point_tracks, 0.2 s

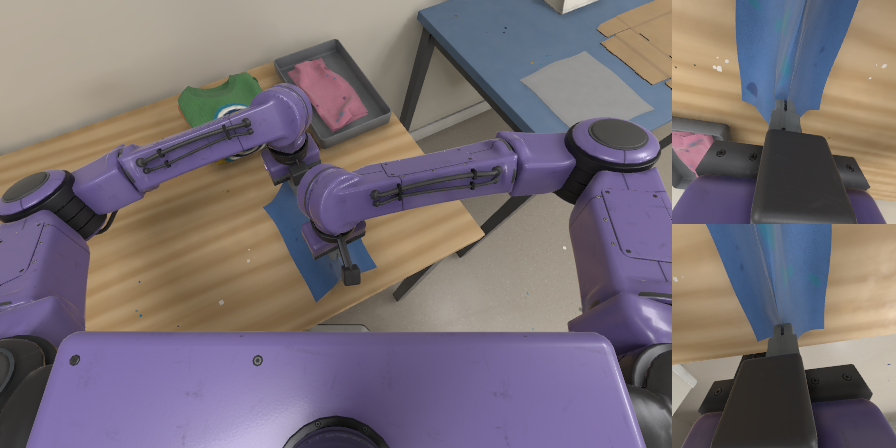R -4 50 608, 0 41 91, 89 -42 19, 2. L -80 -78 665, 1 41 91, -89 42 -18, 2. Base. Head 0 66. Camera 657, 0 -41 -91
0: (332.6, 224.0, 0.498)
1: (327.7, 252.0, 0.606)
2: (338.1, 246.9, 0.610)
10: (288.8, 150.2, 0.555)
11: (291.9, 187.7, 0.663)
12: (301.5, 183.5, 0.667)
base: (0.000, 0.000, 0.000)
head: (0.002, 1.153)

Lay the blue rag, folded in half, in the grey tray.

0: (332.1, 214.6, 0.471)
1: (327.0, 246.0, 0.578)
2: (338.6, 240.3, 0.583)
10: (286.4, 138.0, 0.527)
11: (289.6, 179.4, 0.635)
12: (300.4, 174.8, 0.639)
head: (0.002, 1.151)
